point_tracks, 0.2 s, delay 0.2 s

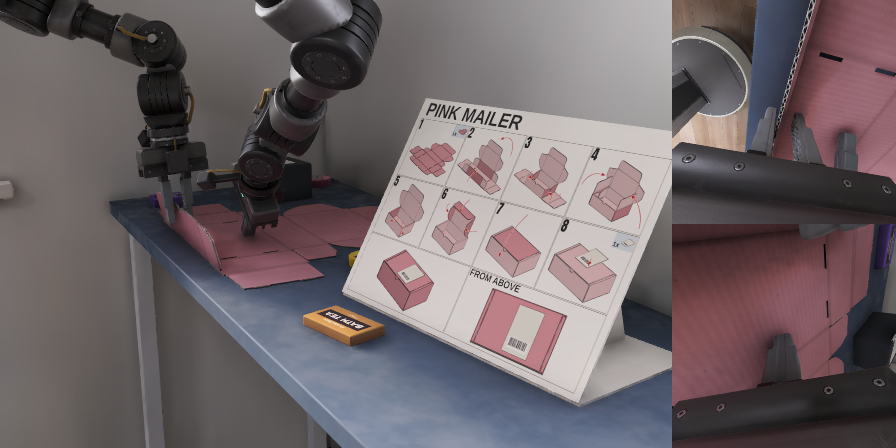R -153 7 1485, -20 58 79, -34 -80 50, 0. L -270 -16 1464, 10 98 18, 90 -17 40, 20. Base. Camera 406, -1 -97 -26
0: (256.3, 185.2, 1.390)
1: (249.2, 231.8, 1.480)
2: (245.9, 222.6, 1.490)
10: (169.2, 144.6, 1.442)
11: (190.0, 211.9, 1.472)
12: (167.3, 215.7, 1.456)
base: (0.000, 0.000, 0.000)

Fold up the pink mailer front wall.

0: (255.6, 187.5, 1.391)
1: (248.1, 234.5, 1.480)
2: (244.7, 225.3, 1.490)
10: (170.8, 159.1, 1.449)
11: (189.0, 226.3, 1.478)
12: (169.8, 229.5, 1.464)
